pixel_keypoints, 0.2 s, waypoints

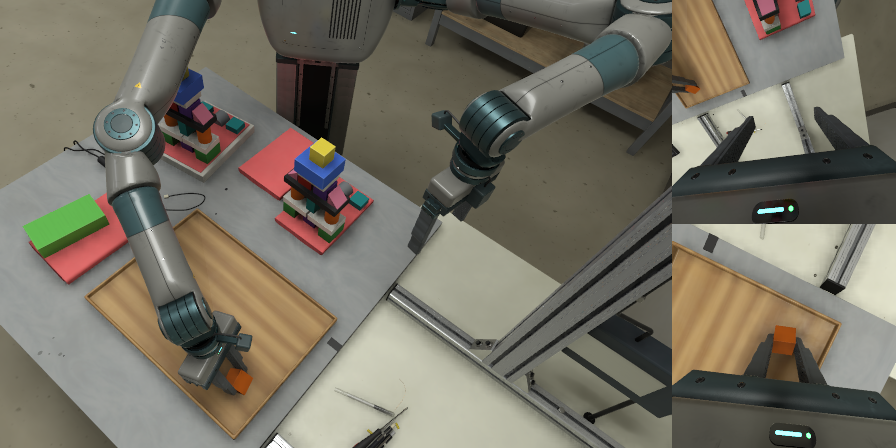R -208 317 963, 15 63 76, -36 75 -55, 38. L 185 9 848, -11 56 82, 76 -48 43, 110. Base. Camera 1015, 11 -56 -82

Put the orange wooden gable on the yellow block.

R379691500401721489396735510 L622444500 B500500500
